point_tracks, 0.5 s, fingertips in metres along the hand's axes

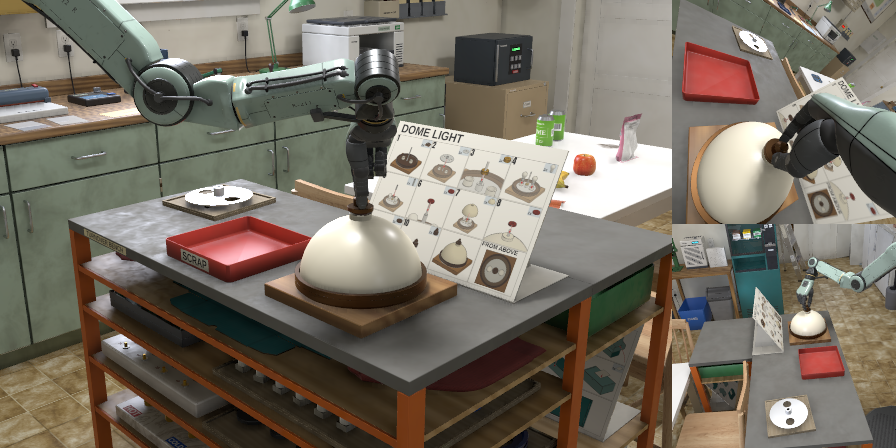R 46 -52 1451, 1 95 31, -3 -31 95, 9, tips 20 37 148, 21 75 150, 8 54 75, -13 51 67. Base. Camera 606, -1 -95 -31
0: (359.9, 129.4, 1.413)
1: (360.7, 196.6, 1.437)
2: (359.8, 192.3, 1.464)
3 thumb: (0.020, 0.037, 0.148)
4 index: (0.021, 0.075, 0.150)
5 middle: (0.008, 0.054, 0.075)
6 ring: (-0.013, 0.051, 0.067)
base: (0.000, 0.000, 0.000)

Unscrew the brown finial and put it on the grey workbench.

0: (359.7, 128.9, 1.413)
1: (362.1, 195.3, 1.442)
2: (356.8, 192.6, 1.459)
3 thumb: (0.019, 0.037, 0.148)
base: (0.000, 0.000, -0.001)
